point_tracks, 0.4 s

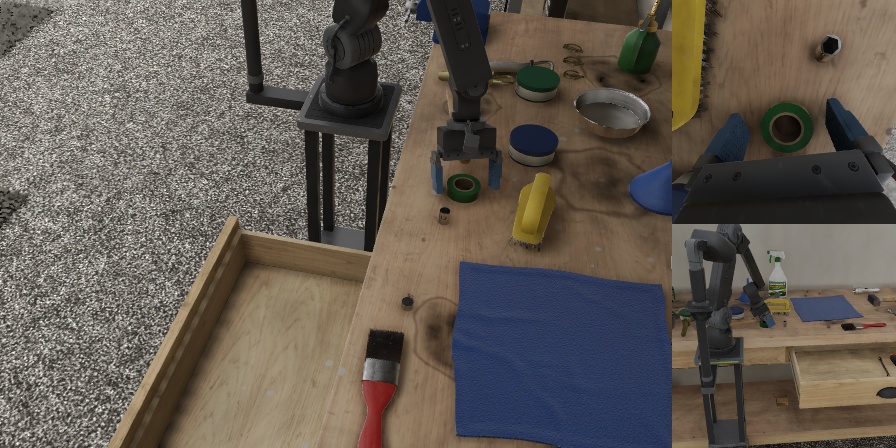R 238 -74 1275, 5 95 30, -99 8 -7, 94. Camera 1009, 0 -73 -69
0: (465.4, 117.0, 1.238)
1: (495.4, 180.2, 1.279)
2: (434.3, 184.6, 1.271)

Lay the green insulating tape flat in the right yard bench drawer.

0: (465.1, 119.6, 1.241)
1: (484.3, 183.4, 1.280)
2: (444.8, 186.2, 1.275)
